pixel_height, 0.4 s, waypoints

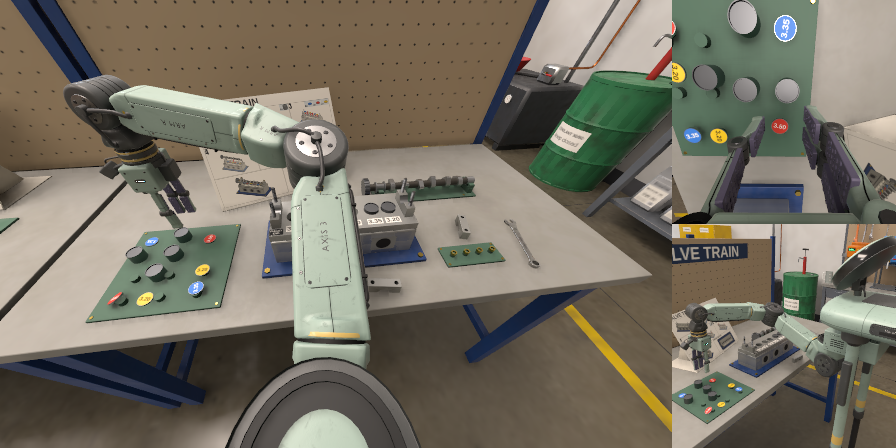R -378 364 402, 0 100 -1, -12 1 99, 44. Base. Head -7 45. Camera 460, 0 70 71, 100 0 0

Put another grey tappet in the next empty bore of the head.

R173221068501500501500 B500500500 E500500
